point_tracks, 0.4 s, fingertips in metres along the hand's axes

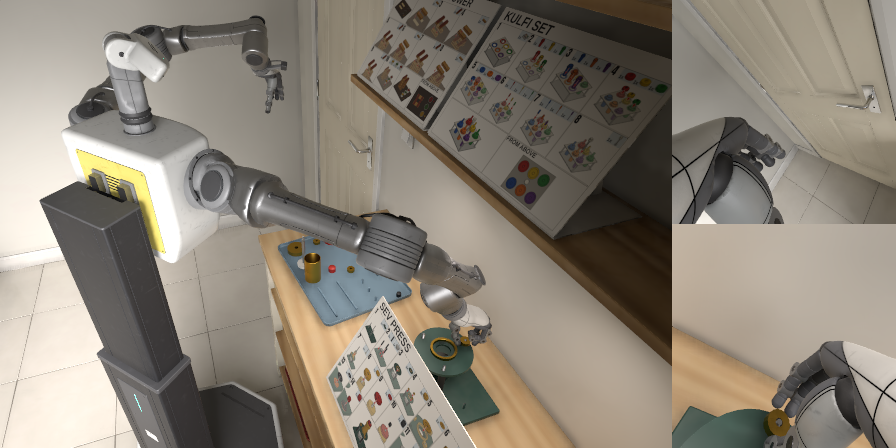R 344 306 1220, -1 81 59, 99 -9 13, 27, tips 15 29 134, 26 72 135, 7 72 136, -11 44 70. L -209 -414 1574, -1 81 59, -16 58 -80, 104, tips 9 10 133, 25 -112 135, 6 -113 135, -11 -113 131. Base. Camera 1083, 1 -81 -59
0: (473.2, 306.5, 1.150)
1: (456.4, 339.4, 1.217)
2: (473.4, 337.3, 1.224)
3 thumb: (0.015, 0.029, 0.134)
4 index: (0.026, 0.072, 0.135)
5 middle: (0.007, 0.072, 0.136)
6 ring: (-0.011, 0.044, 0.070)
10: (271.3, 66.5, 1.503)
11: (268.9, 108.9, 1.524)
12: (278.6, 95.4, 1.623)
13 thumb: (0.009, 0.010, 0.133)
14 index: (0.025, -0.112, 0.135)
15 middle: (0.006, -0.113, 0.135)
16 ring: (-0.011, -0.113, 0.131)
base: (0.000, 0.000, 0.000)

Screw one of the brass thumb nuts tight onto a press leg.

0: (472.8, 306.6, 1.151)
1: (459.8, 338.9, 1.220)
2: (469.3, 337.9, 1.223)
3 thumb: (0.016, 0.033, 0.134)
4 index: (0.026, 0.066, 0.135)
5 middle: (0.007, 0.065, 0.136)
6 ring: (-0.011, 0.044, 0.071)
10: (271.2, 66.5, 1.503)
11: (268.8, 108.8, 1.524)
12: (278.5, 95.4, 1.623)
